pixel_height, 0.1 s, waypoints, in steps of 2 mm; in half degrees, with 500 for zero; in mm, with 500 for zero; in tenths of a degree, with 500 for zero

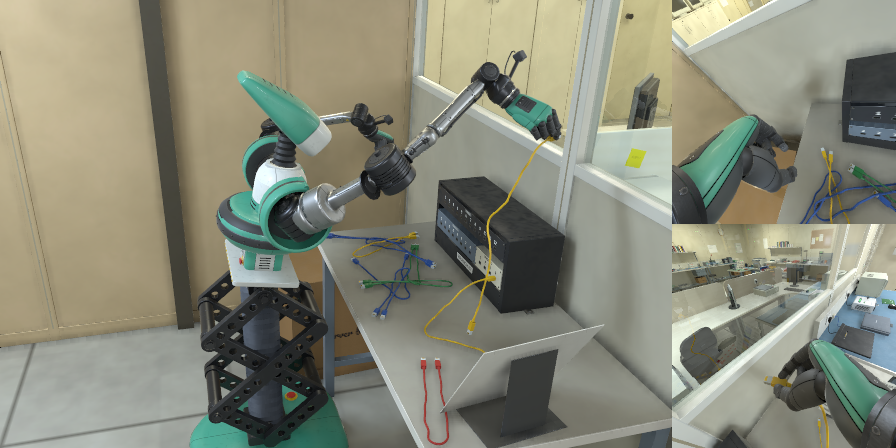R 533 434 1506, 55 78 30, 53 -5 -85, 1, tips 15 36 124, 16 59 125, 7 45 63, -10 42 56, -22 42 51. L 188 720 2138, 18 98 -13, -58 0 -81, 14, tips 15 -26 125, 15 -67 126, 7 -43 74, -10 -40 66, -21 -39 60. Base. Camera 1776, 0 41 91, 100 0 0

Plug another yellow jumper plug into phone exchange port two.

R550134671500499501499t502522491i504478490m500500500r500500500l500500500 L387162528500500500501t501500500i500500500m500500499r500500500l500500499 B500500500
